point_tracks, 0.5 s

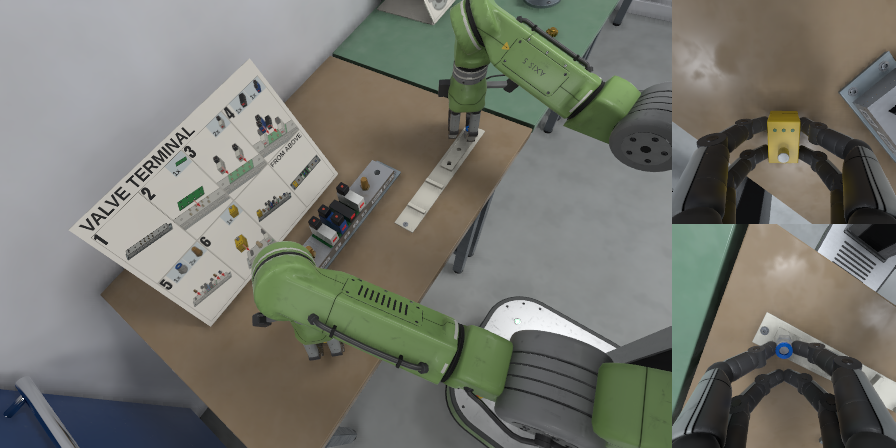R 271 -205 827, 18 47 86, -12 88 -46, 13, tips 18 -14 146, 18 15 146, -18 5 146, -18 -6 146. L -15 186 677, 18 47 86, -12 -86 49, 27, tips 19 21 145, 18 -22 145, -18 -22 146, -18 22 146. Base. Camera 699, -18 -47 -86
0: (466.4, 85.5, 0.723)
1: (459.6, 122.9, 0.835)
2: (460.0, 134.6, 0.820)
3: (0.018, -0.014, 0.146)
4: (0.018, 0.015, 0.146)
5: (-0.018, 0.005, 0.146)
6: (-0.018, -0.006, 0.146)
10: (310.6, 309.1, 0.573)
11: (325.0, 314.5, 0.689)
12: (328.0, 341.1, 0.665)
13: (0.019, 0.021, 0.145)
14: (0.018, -0.022, 0.145)
15: (-0.018, -0.022, 0.146)
16: (-0.018, 0.022, 0.146)
base: (0.000, 0.000, 0.000)

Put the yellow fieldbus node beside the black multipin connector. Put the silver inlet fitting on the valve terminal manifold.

0: (464.5, 74.7, 0.697)
1: (457.9, 117.1, 0.805)
2: (458.1, 124.3, 0.796)
3: (0.018, -0.004, 0.142)
4: (0.018, 0.000, 0.140)
5: (-0.018, -0.010, 0.138)
6: (-0.018, 0.009, 0.139)
10: (301.8, 297.2, 0.546)
11: (316.3, 309.9, 0.658)
12: (323.2, 327.1, 0.642)
13: (0.019, -0.004, 0.134)
14: (0.018, 0.013, 0.129)
15: (-0.018, 0.014, 0.128)
16: (-0.018, -0.013, 0.128)
